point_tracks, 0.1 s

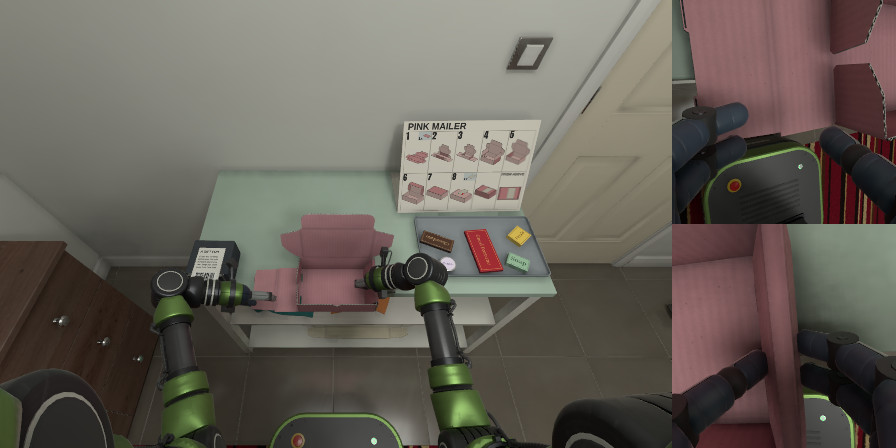R 103 178 922, -11 34 93, 99 6 10, 15, tips 0 -17 144, 12 15 145, -12 15 145. L -198 197 866, 45 28 85, 89 -11 -43, 45, tips 0 31 146, 12 -30 147, -12 -31 147. Base. Head 0 54. Camera 891, 0 -58 -82
0: (381.9, 278.4, 0.810)
1: (365.4, 285.7, 0.920)
2: (377.5, 286.2, 0.924)
3: (0.000, -0.017, 0.144)
4: (0.012, 0.015, 0.145)
5: (-0.012, 0.015, 0.145)
10: (227.8, 292.9, 0.764)
11: (270.6, 296.9, 0.852)
12: (251.1, 297.3, 0.880)
13: (0.000, 0.031, 0.146)
14: (0.012, -0.030, 0.147)
15: (-0.012, -0.031, 0.147)
base: (0.000, 0.000, 0.000)
head: (-0.001, 0.949)

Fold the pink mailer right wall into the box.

0: (382.4, 279.2, 0.812)
1: (368.2, 286.7, 0.923)
2: (375.2, 287.0, 0.925)
3: (0.000, 0.001, 0.135)
4: (0.012, 0.004, 0.141)
5: (-0.012, 0.004, 0.141)
10: (228.0, 292.8, 0.765)
11: (270.7, 296.9, 0.852)
12: (251.2, 297.3, 0.881)
